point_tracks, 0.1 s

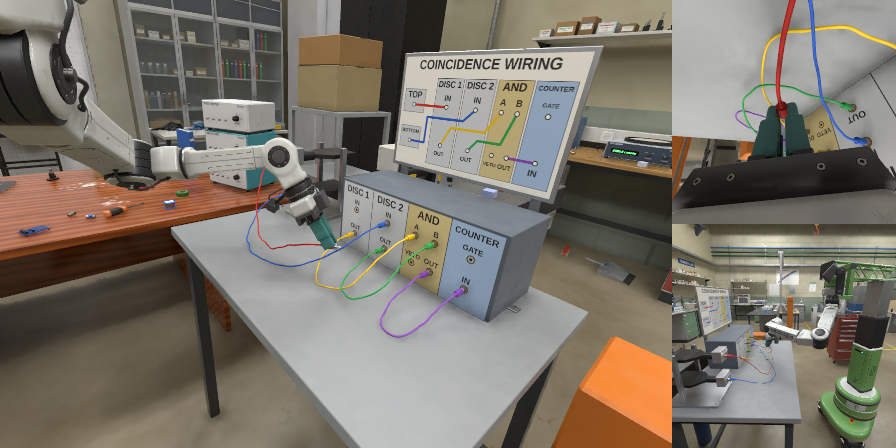R -17 41 782, 47 85 25, 18 -37 91, 11. Base. Camera 457, 5 -92 -39
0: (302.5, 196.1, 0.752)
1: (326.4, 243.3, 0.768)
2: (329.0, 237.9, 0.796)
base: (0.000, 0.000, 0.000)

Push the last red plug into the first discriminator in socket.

0: (306.7, 190.9, 0.756)
1: (331.9, 235.1, 0.788)
2: (332.1, 231.6, 0.806)
